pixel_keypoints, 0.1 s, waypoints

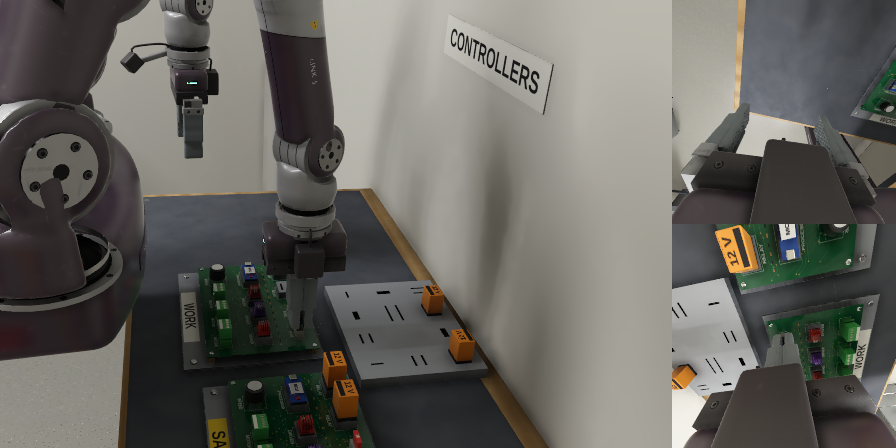R -45 114 887, -7 90 42, -97 4 -23, 4. L -241 -139 1161, -7 90 43, 29 44 -85, 94. Base. Camera 540, 7 -90 -43

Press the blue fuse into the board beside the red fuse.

R467516504470642503455644504 L351265500358391500350356500 B500500500
